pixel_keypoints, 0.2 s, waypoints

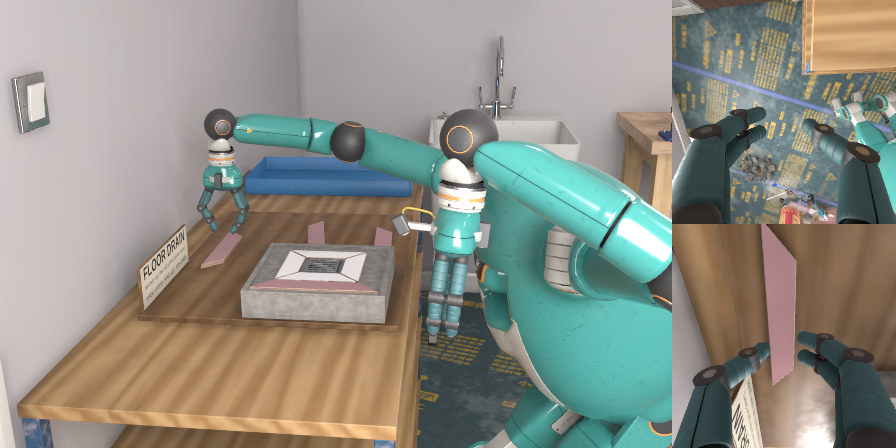R -259 3 1779, -1 95 31, 99 4 -9, 29, tips 0 -24 145, 12 23 146, -12 23 146. L 141 122 999, -10 97 21, 22 -19 96, 39, tips 0 29 145, 12 -28 147, -12 -28 147. Base. Camera 628, -2 -95 -31

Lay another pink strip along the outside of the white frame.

R383436507376511508398511506t500500500i500500500m500500500 L619505500609627502605650498t500501501i500500499m500499500 B500500500
